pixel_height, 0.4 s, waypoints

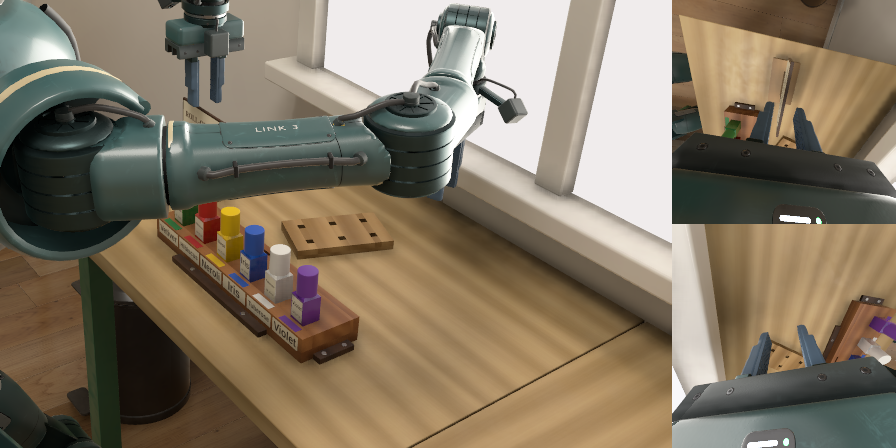R 181 536 1084, -1 100 0, -48 0 -87, 38. L -166 536 1337, 0 100 0, 80 1 60, 29. Base. Camera 699, 4 49 87, 100 -7 0

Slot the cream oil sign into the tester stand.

R442183163 L202120121499495501500 B500500500
